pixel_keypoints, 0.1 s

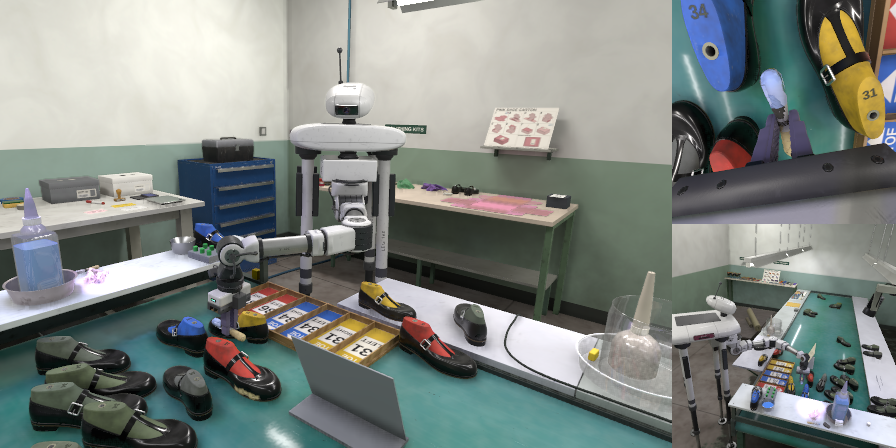R -287 281 1140, -9 95 29, 52 -20 83, 14. Base. Camera 1326, 2 -97 -24

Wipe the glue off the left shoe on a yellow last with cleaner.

R401606520401667526407662515 B500500500
